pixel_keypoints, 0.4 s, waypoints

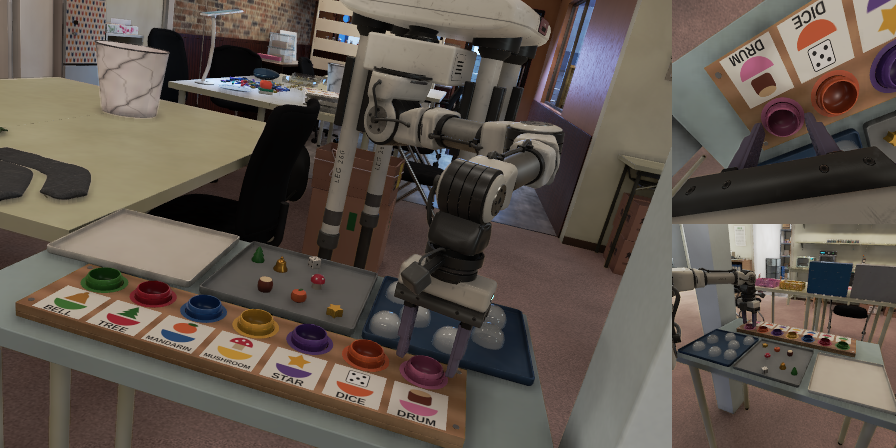R 118 170 711, -17 93 32, -88 -29 38, 56. Base. Camera 411, 17 -93 -32

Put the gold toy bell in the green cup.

R573507572566634578541619557 B499500500
